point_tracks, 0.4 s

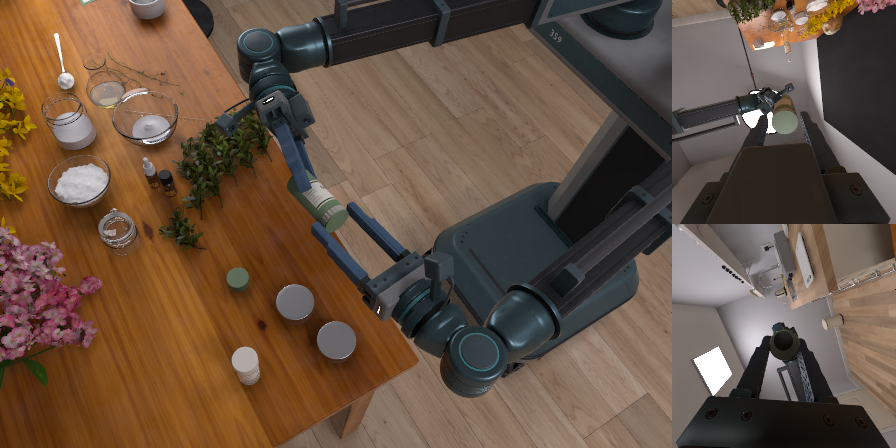R -36 -47 743, 33 85 -40, 32 30 90, 37. L 2 -2 717, -63 -65 43, -77 46 -44, 47. Camera 986, 5 -51 -86
0: (281.5, 117.9, 0.791)
1: (300.0, 179.9, 0.717)
2: (315.5, 194.9, 0.768)
10: (399.5, 286.5, 0.666)
11: (316.2, 233.3, 0.702)
12: (356.4, 209.7, 0.732)

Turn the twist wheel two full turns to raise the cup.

0: (281.5, 117.7, 0.790)
1: (301.0, 180.8, 0.720)
2: (314.7, 194.0, 0.765)
10: (399.6, 286.5, 0.665)
11: (318.8, 239.8, 0.719)
12: (354.8, 202.6, 0.714)
